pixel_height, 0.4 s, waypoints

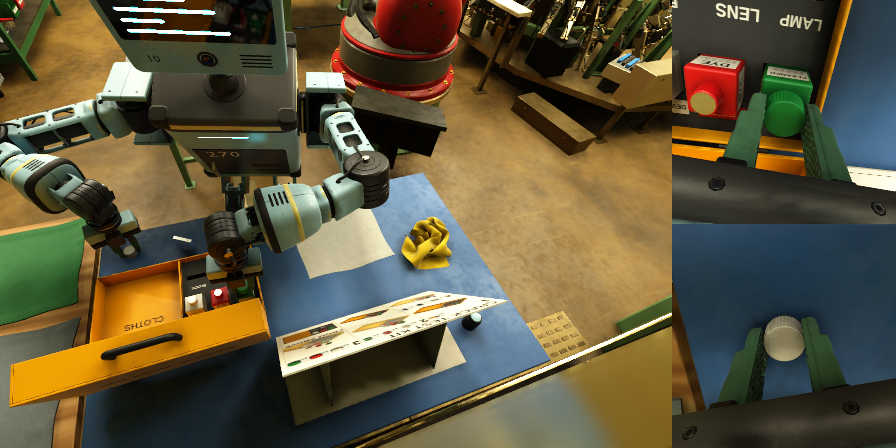R -522 796 489, 0 100 -1, 84 1 54, 29. L -180 728 357, 0 100 -1, 97 0 23, 29. Base. Camera 812, 5 80 60, 100 -6 0

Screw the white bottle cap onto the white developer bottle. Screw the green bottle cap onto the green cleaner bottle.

R128249016500500500472 L242285082501575499472 B500500500
